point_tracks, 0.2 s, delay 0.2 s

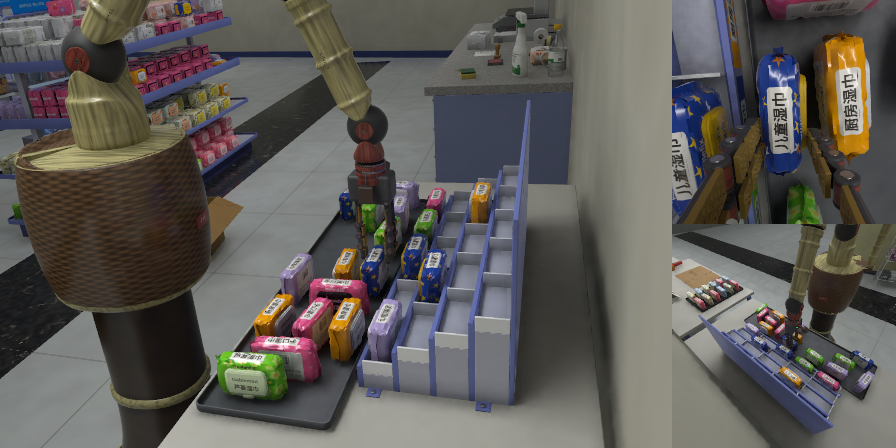R 89 57 1325, 10 91 40, -94 -5 34, 44. Base. Camera 678, -10 -91 -40
0: (372.1, 197.9, 1.277)
1: (390.2, 250.1, 1.314)
2: (362.0, 248.1, 1.336)
base: (0.000, 0.000, 0.000)

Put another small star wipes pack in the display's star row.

0: (372.2, 160.9, 1.243)
1: (390.2, 215.5, 1.281)
2: (362.5, 214.2, 1.302)
